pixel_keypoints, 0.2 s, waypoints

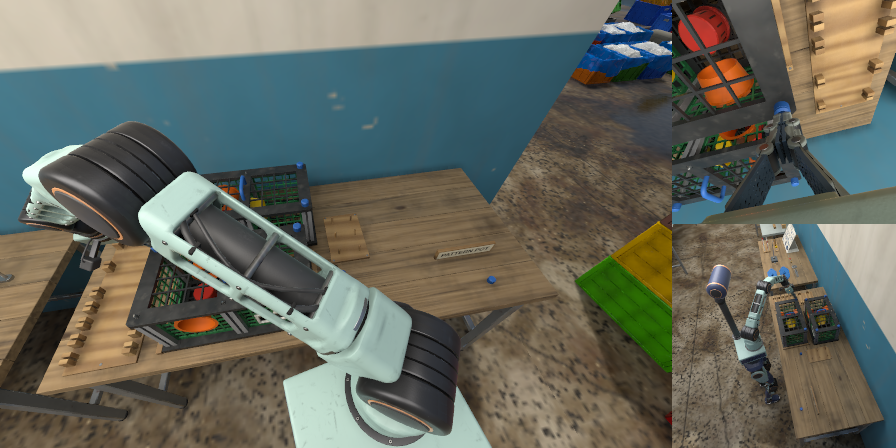R -510 48 722, -8 27 96, -98 13 -12, 0. Base. Head -20 50. Camera 819, 0 -64 -77

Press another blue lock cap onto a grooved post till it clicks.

R287504493329520496307524490 B500500500 E500500
